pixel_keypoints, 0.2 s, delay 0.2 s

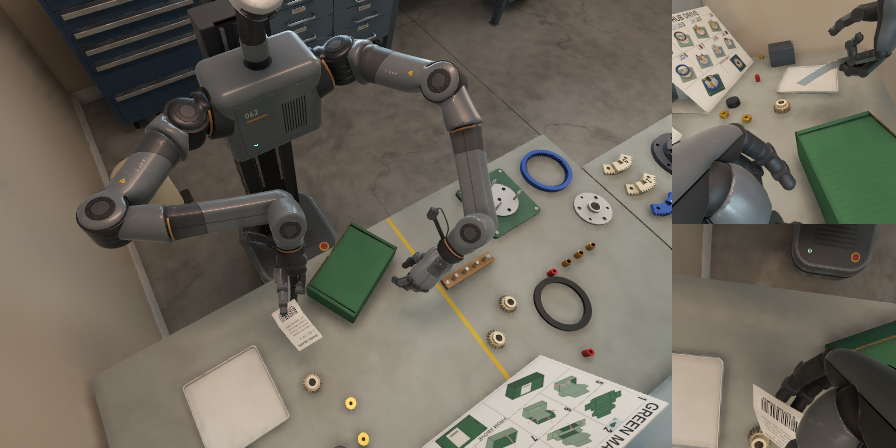R -115 189 868, 0 100 -3, 2 3 100, 55, tips 17 11 124, 27 82 125, 6 83 125, -13 41 66. L 170 125 956, -36 19 91, 48 -80 36, 17, tips 17 -23 123, 26 -69 125, 6 -44 75, -13 -40 67. Base. Camera 1892, 2 -47 -88

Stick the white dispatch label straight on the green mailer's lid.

R460521512463600501463596508t500500500i500500499m500500500r500500499 L593566500569561501561583499t500500500i500500500m500500501r500500500 B500500500
